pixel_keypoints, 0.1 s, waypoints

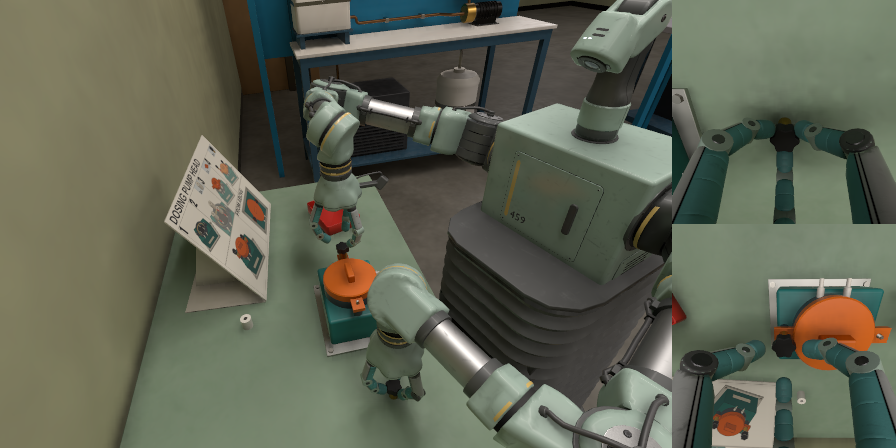R 10 23 786, 7 79 61, -33 59 -73, 43, tips 0 -30 146, 26 14 147, -26 15 147. L 103 288 660, 7 79 60, 66 42 -63, 24, tips 0 21 146, 17 -9 146, -18 -9 147. Base. Camera 669, -7 -79 -60

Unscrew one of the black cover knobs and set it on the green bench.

R500443501508500503498530497t500500500i500500500m500500500 L558678501561746508550729494t500495499i495504498m505503498 B500501500
